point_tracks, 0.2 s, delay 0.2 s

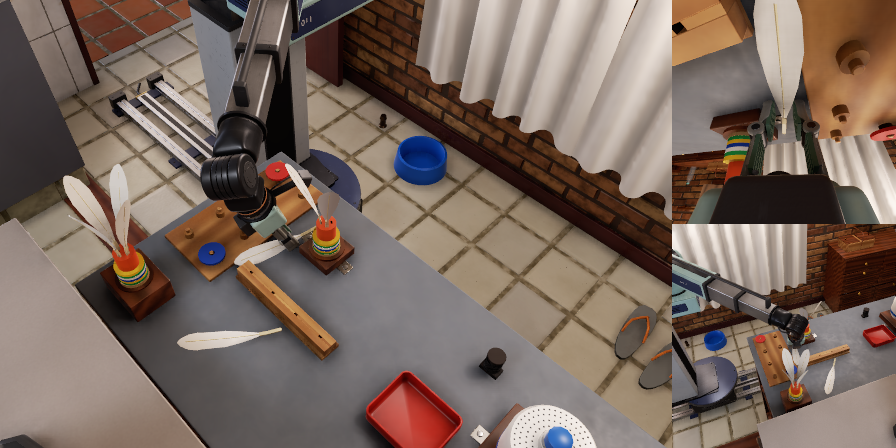R -94 25 1130, 33 43 84, -50 -68 54, 22. Base. Camera 915, 1 -63 -78
0: (258.3, 207.3, 1.029)
1: (290.7, 243.7, 1.119)
2: (280.8, 228.5, 1.142)
base: (0.000, 0.000, 0.000)

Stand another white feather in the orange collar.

0: (255.9, 193.8, 1.001)
1: (289.0, 232.3, 1.091)
2: (278.9, 216.9, 1.114)
